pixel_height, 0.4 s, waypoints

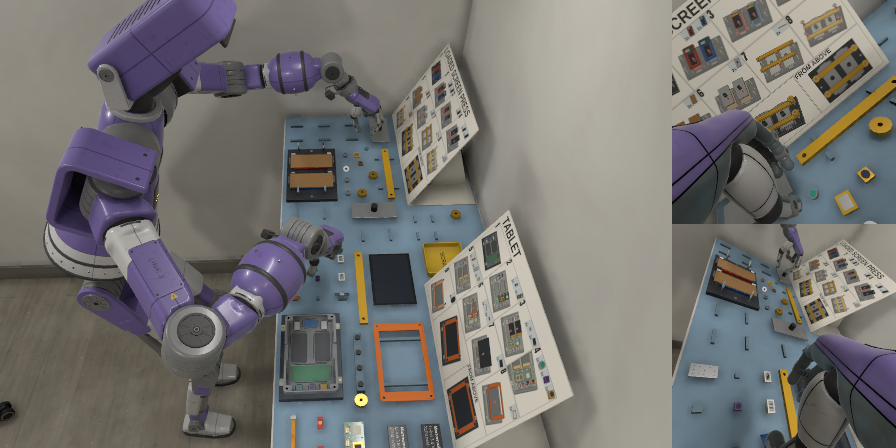R -31 990 797, -1 100 0, 47 0 88, 36, tips 15 11 112, 15 82 114, 6 43 74, -10 40 66. L 92 1039 1350, 0 100 -1, -100 0 9, 27, tips 15 -26 124, 24 -68 125, 6 -68 125, -10 -40 66. Base. Camera 1112, 0 74 68, 100 0 0

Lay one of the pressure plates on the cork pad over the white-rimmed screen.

R321260122t500500500i499500499m500500500r500500499 L376117073501443500500t500500500i500500500m500500500r500500500 B500500500
